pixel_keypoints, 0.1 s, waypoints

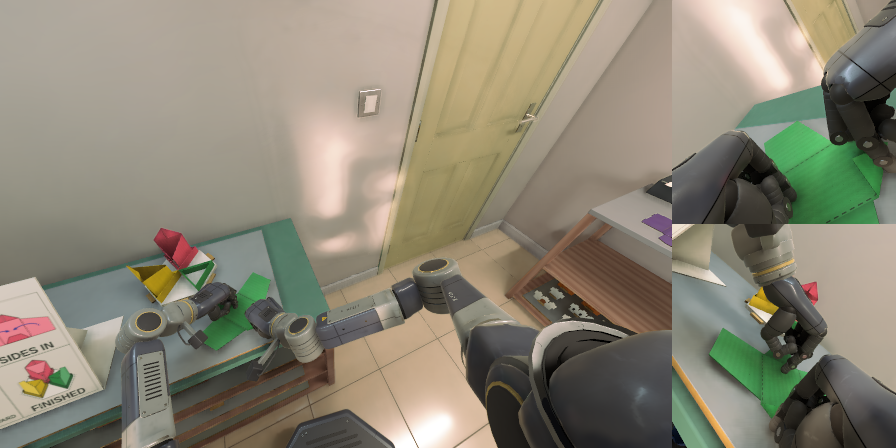R -222 285 643, -33 57 75, -72 -67 20, 0, tips 21 44 81, 19 40 121, 6 44 74, -10 40 66, -22 39 59. L -303 243 683, 16 55 82, -38 80 -46, 0, tips 21 -44 80, 17 -47 124, 6 -43 75, -10 -40 66, -22 -39 59. Base. Camera 675, 0 -72 -70

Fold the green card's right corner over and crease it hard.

R425636516425657514420649515t500501500i498505502m500500500r500500501l500500500 L374603506396627504400618505t500500500i501507497m500500500r500500500l500500500 B500500500
